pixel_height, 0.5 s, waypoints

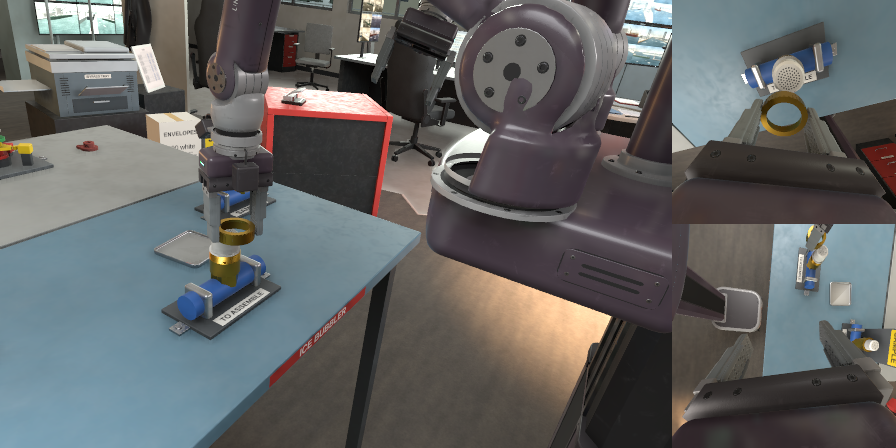R 134 124 840, -32 88 -35, -93 -23 27, 94. L -118 328 627, 0 100 -1, 85 0 52, 58. Base. Camera 490, 5 44 90, 99 -11 0

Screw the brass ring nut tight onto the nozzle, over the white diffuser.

R403085366 L228221161500500500492 B500500500
